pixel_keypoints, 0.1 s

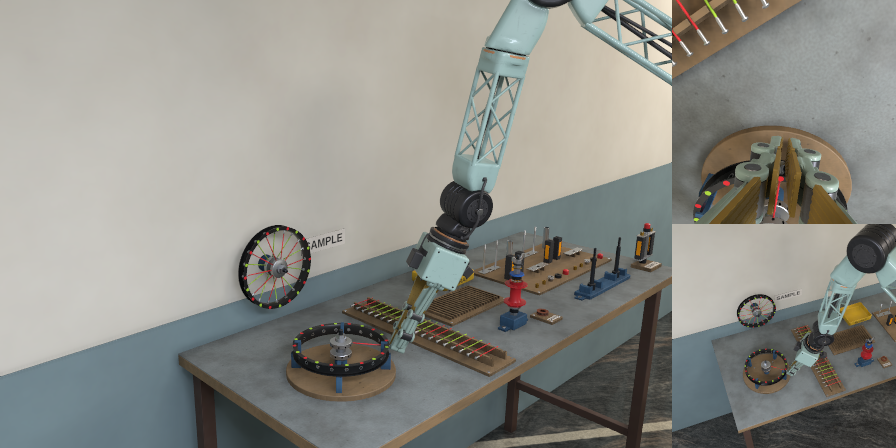R 141 259 1491, -40 89 21, 12 27 -95, 6. Base. Camera 733, 0 -96 -28

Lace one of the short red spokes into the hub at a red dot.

R583602500559669497560675502 B500500500
